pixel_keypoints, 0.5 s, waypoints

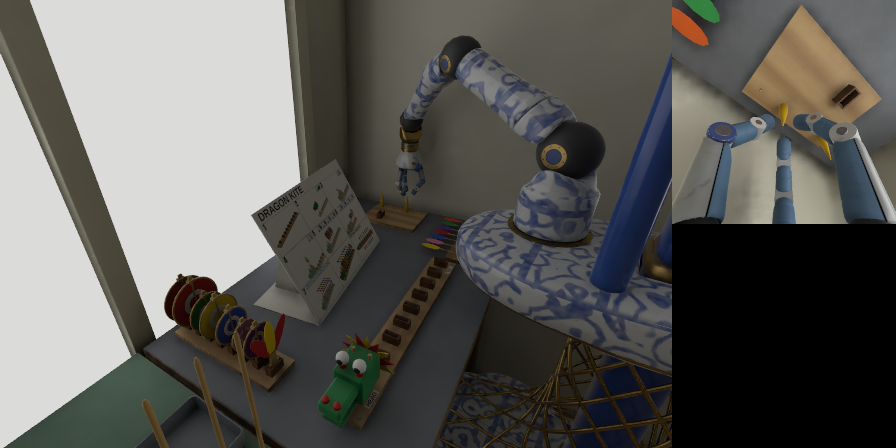R 260 -122 1275, 5 89 46, -92 -14 36, 26, tips 0 -21 147, 18 10 146, -18 10 146. Base. Camera 592, -4 -89 -46

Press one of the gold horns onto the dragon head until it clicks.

R572403504577452504562449506t500500500i500500500m500500500 B500500500
